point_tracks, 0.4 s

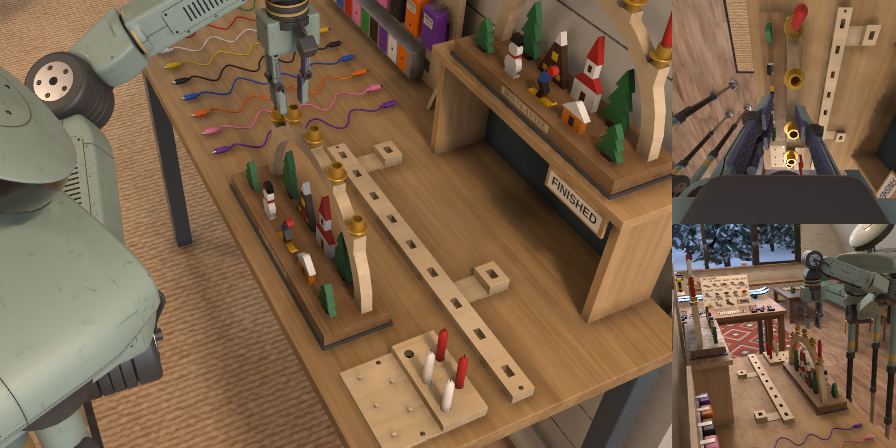R -73 -208 1233, -1 72 70, 90 -29 31, 29. Base. Camera 1004, 1 -72 -69
0: (287.0, 26.6, 1.150)
1: (275.6, 97.1, 1.226)
2: (303.5, 89.9, 1.241)
base: (0.000, 0.000, 0.000)

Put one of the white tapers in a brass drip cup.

0: (317.5, 62.1, 1.085)
1: (303.5, 134.6, 1.160)
2: (332.6, 126.6, 1.175)
